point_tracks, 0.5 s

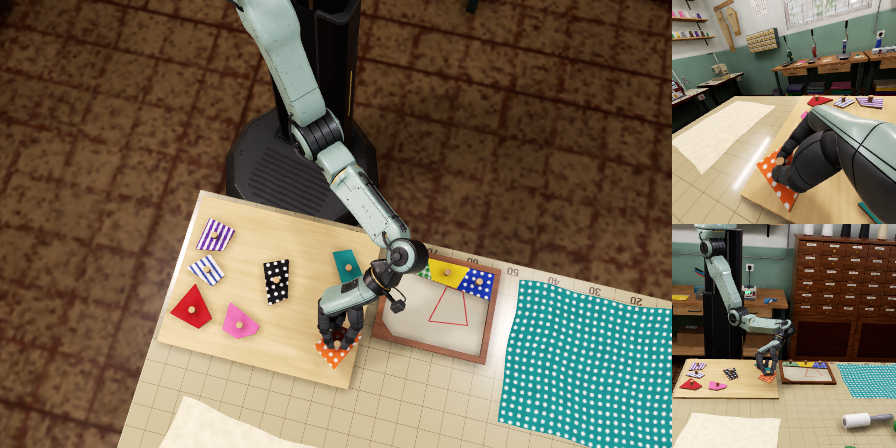R 0 260 1302, -10 87 48, -99 -13 3, 1, tips 19 39 149, 22 67 151, 8 52 84, -13 49 75. Camera 1411, 1 -27 -96
0: (340.6, 296.7, 1.244)
1: (340.0, 341.3, 1.302)
2: (330.3, 340.0, 1.303)
3: (0.019, 0.039, 0.149)
4: (0.022, 0.067, 0.151)
5: (0.008, 0.052, 0.084)
6: (-0.013, 0.049, 0.075)

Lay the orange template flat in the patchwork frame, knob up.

0: (349.4, 296.0, 1.246)
1: (362.6, 338.1, 1.305)
2: (353.9, 340.4, 1.303)
3: (0.020, 0.043, 0.148)
4: (0.023, 0.063, 0.149)
